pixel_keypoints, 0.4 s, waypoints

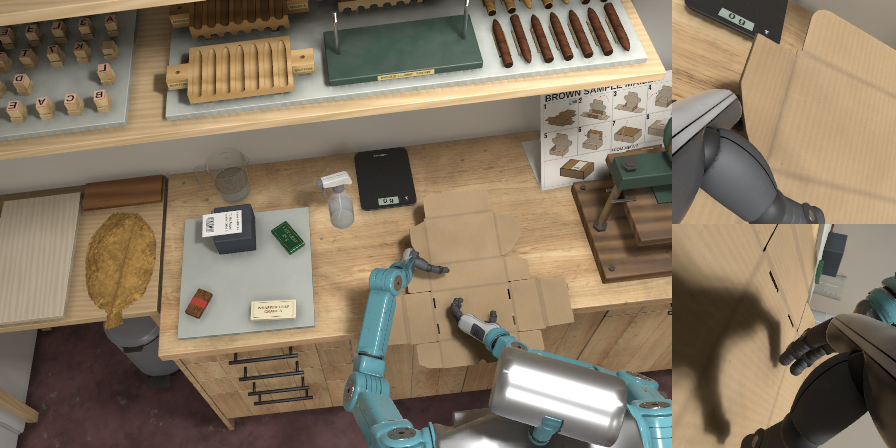R 373 228 1764, 27 -40 88, -95 -25 17, 75, tips 16 1 124, 21 92 125, 4 91 125. L 277 103 1805, 92 10 38, 30 45 -84, 70, tips 15 -5 124, 21 -89 125, 4 -89 125. Base. Camera 1676, -8 -53 -84

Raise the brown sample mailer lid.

R631664517654637515617620516t500500500i500501500m500500500 L561554492607572494593545492t500501500i500500500m499501500 B500500500
